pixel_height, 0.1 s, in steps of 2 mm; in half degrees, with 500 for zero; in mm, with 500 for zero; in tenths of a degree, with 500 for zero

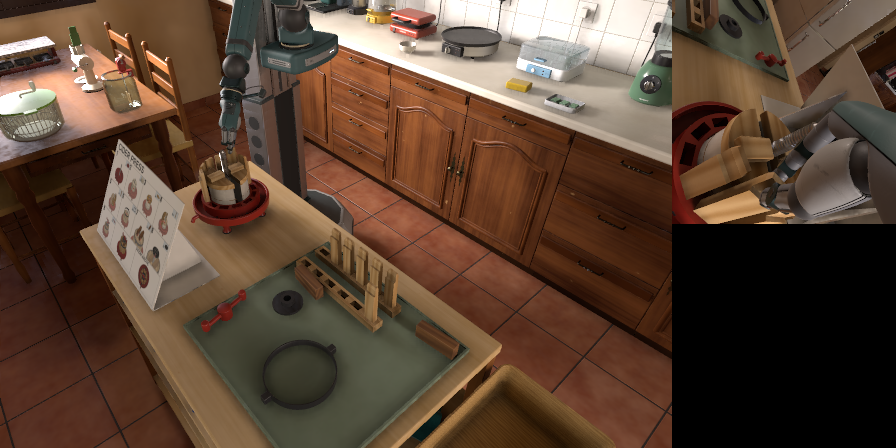R -334 695 1236, -16 99 -3, -8 -5 -100, 0, tips 15 38 125, 16 58 126, 7 44 66. Base. Camera 1715, -1 63 78, 100 2 0

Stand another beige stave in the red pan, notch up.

R230148507500500500501t501508498i501492497m500500500 B500500500
